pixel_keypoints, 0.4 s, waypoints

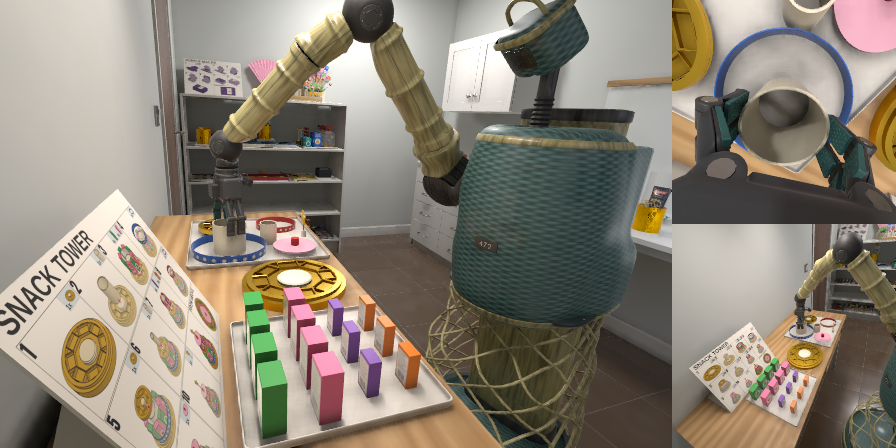R -309 10 1044, -5 96 28, 60 26 -76, 92. Camera 400, 5 -96 -29

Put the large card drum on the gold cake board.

R395422474390479473403492477
